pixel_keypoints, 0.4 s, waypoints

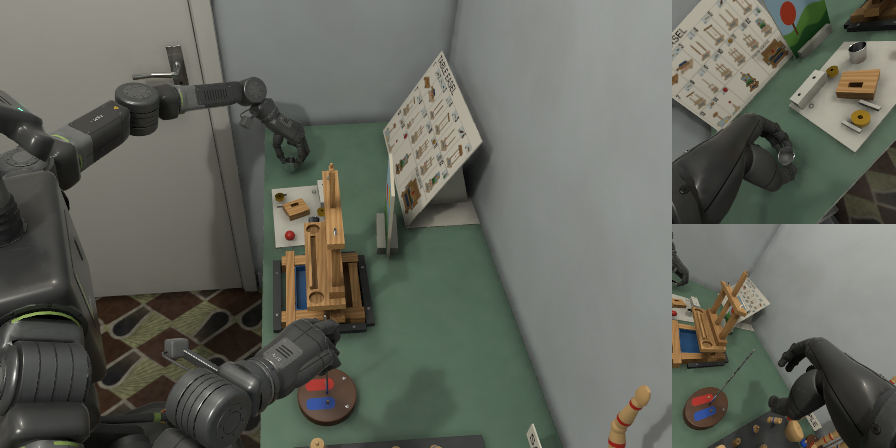R -34 195 812, 28 42 86, 59 -78 19, 46, tips 15 16 124, 24 77 125, 6 77 125, -10 40 66, -21 39 59. L -126 -178 1570, -1 73 69, -98 -14 14, 22, tips 15 -27 124, 24 -65 125, 7 -63 125, -10 -43 56, -22 -41 51. Base. Camera 1021, 0 -71 -71

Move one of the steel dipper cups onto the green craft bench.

R446669500463726500488673499t500500500i500500500m500500500r500500500l500500500 L453356506450408505460410506t501485496i499507498m500506498r500500500l500500500 B500500500
